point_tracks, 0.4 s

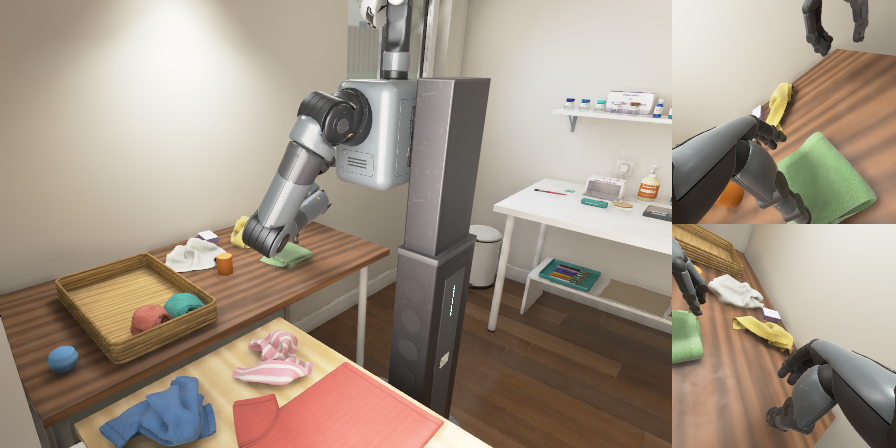R -137 -87 1632, -2 94 35, -100 -5 6, 44, tips 17 17 124, 26 77 125, 6 77 124, -15 78 121. L -175 38 1421, -3 93 37, 78 26 -58, 93, tips 17 8 123, 29 -102 125, 6 -102 125, -18 -102 121. Base. Camera 1378, 2 -93 -36
0: (299.8, 170.6, 1.590)
1: (308.1, 201.1, 1.630)
2: (291.9, 200.4, 1.634)
3: (0.017, 0.017, 0.124)
4: (0.026, 0.077, 0.125)
5: (0.006, 0.077, 0.124)
6: (-0.015, 0.078, 0.121)
10: (282.8, 200.7, 1.376)
11: (295.4, 238.9, 1.388)
12: (271.8, 229.8, 1.454)
13: (0.017, 0.008, 0.123)
14: (0.029, -0.102, 0.125)
15: (0.006, -0.102, 0.125)
16: (-0.018, -0.102, 0.121)
base: (0.000, 0.000, 0.000)

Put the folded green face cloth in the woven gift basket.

0: (299.9, 170.7, 1.590)
1: (308.1, 201.2, 1.630)
2: (291.9, 200.5, 1.634)
3: (0.016, 0.016, 0.124)
6: (-0.015, 0.077, 0.121)
10: (285.2, 207.9, 1.395)
11: (297.1, 245.2, 1.408)
12: (274.9, 236.7, 1.469)
13: (0.017, 0.006, 0.124)
14: (0.029, -0.101, 0.125)
15: (0.006, -0.101, 0.125)
16: (-0.017, -0.099, 0.121)
